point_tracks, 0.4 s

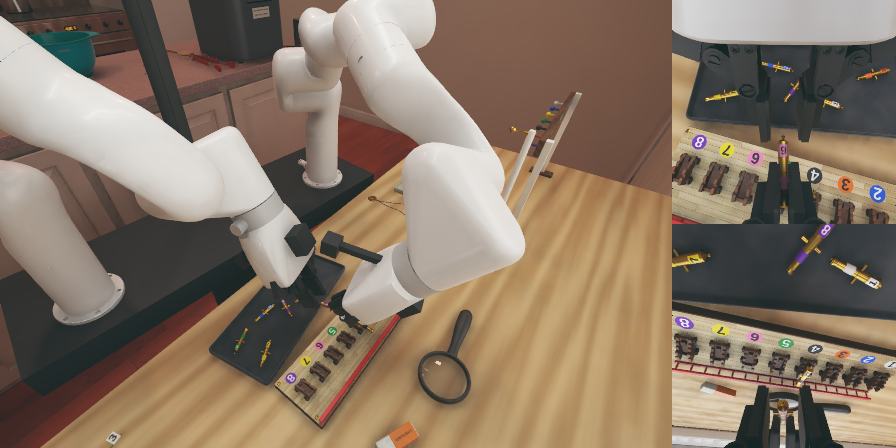R -45 110 540, 43 80 42, 37 -58 73, 20. L 14 126 521, -57 45 69, 38 -60 71, 5. Camera 545, 1 -76 -65
0: (271.2, 232.3, 0.490)
1: (302.6, 297.9, 0.525)
2: (313.0, 280.4, 0.554)
10: (396.0, 276.4, 0.438)
11: (346.5, 295.5, 0.529)
12: (340.9, 307.4, 0.512)

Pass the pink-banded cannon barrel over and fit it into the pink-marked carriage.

0: (276.7, 238.9, 0.492)
1: (307.7, 303.8, 0.528)
2: (317.7, 286.0, 0.557)
10: (396.1, 276.6, 0.438)
11: (346.0, 296.8, 0.528)
12: (341.5, 306.4, 0.513)
